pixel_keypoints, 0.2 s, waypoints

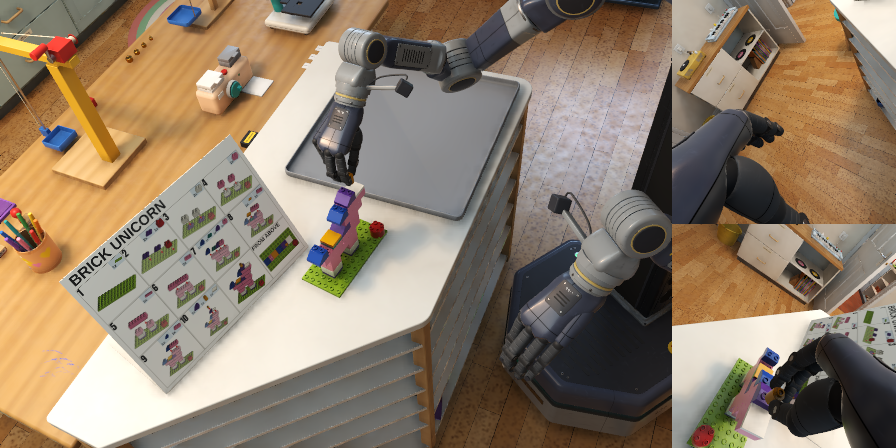R 23 -96 1271, 13 68 72, -56 65 -51, 6, tips 15 36 124, 24 59 126, 6 53 125, -10 43 56, -22 42 51. L 301 170 977, 14 62 78, 86 -46 22, 96, tips 15 12 123, 21 -106 124, 4 -106 125, -13 -107 122, -28 -104 102. Base. Camera 1139, -14 -62 -78

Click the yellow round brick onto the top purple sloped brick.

R502364504513431502507441505t502512496i498490497m500499499r500499501l500500500 L710605500731641500670699500 B500500500
